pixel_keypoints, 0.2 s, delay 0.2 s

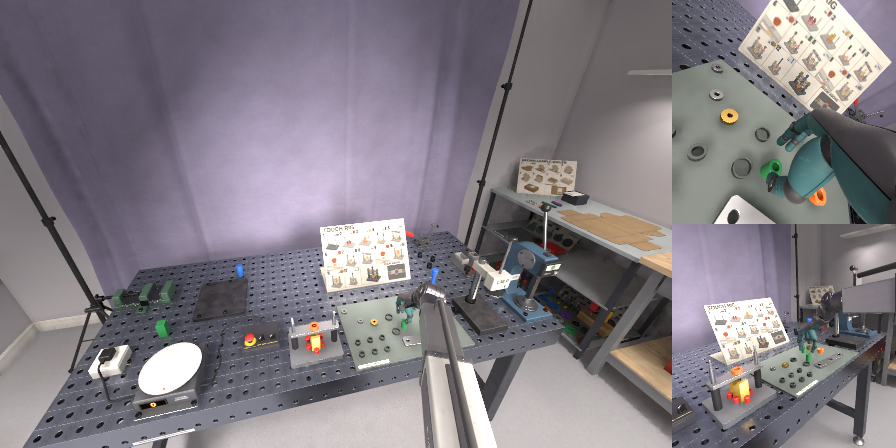R 260 353 1041, -1 89 46, -22 -45 87, 41, tips 15 20 122, 24 75 123, 6 75 123, -9 32 78, -19 32 70. Base. Camera 1720, 0 -88 -47

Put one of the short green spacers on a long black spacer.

R572600503572646498565625507t500500500m500500500r500500500l501500500 B500500500
